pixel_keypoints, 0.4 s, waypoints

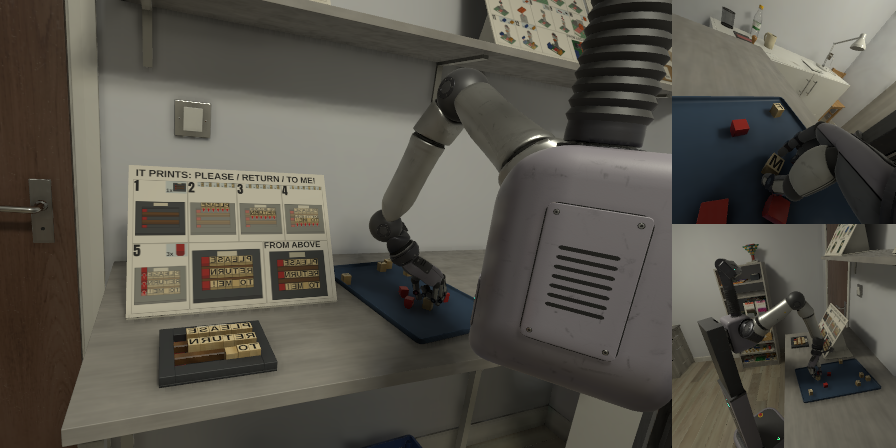R 207 167 902, 7 86 51, 86 20 -46, 17, tips 12 19 104, 13 60 105, 6 37 62, -8 34 56. Base. Camera 379, 10 -97 -23

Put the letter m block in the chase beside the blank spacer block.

R593545500585607498597612502t500507500i500494500m499500500r500500499 B500500500
